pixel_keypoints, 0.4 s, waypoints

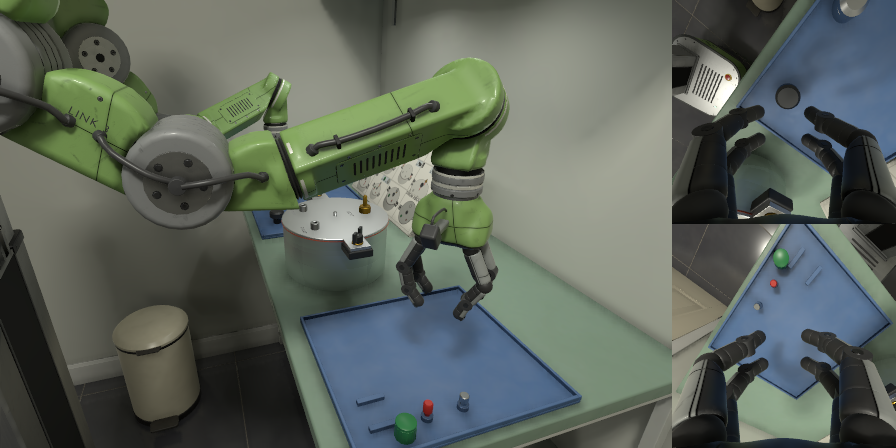R 144 98 555, 0 91 41, -86 -21 47, 39, tips 18 -28 147, 18 27 147, -18 28 146, -18 -28 146. L -148 -82 1084, 0 92 40, 53 -34 77, 43, tips 18 30 147, 18 -30 146, -18 -30 146, -18 30 147. Base. Camera 465, -1 -91 -41

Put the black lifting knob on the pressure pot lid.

R615484500629617498582596502t500500500i500500500m500500500r500500500 L436401524445460525433471522t500500500i500500500m500500500r500500500 B500500500
